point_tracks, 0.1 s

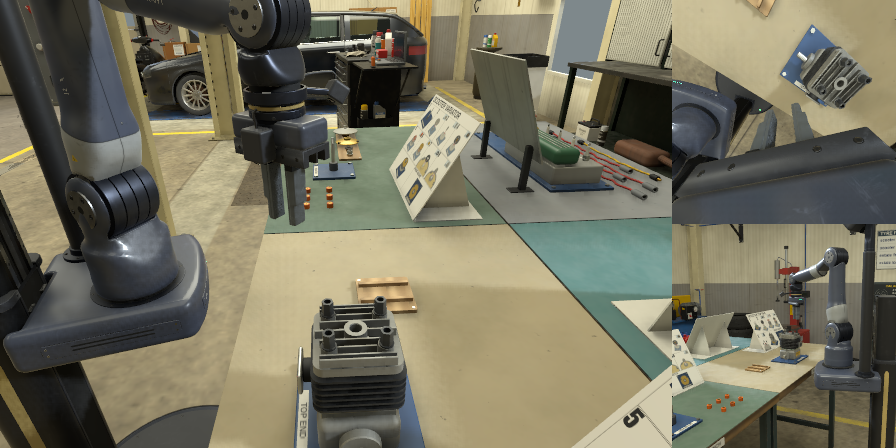R -63 -16 516, 3 89 46, 80 26 -54, 24. Base. Camera 505, -3 -89 -46
0: (276.7, 115.0, 0.460)
1: (273.0, 206.0, 0.527)
2: (298.6, 214.3, 0.504)
base: (0.000, 0.000, 0.000)

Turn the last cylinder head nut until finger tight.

done
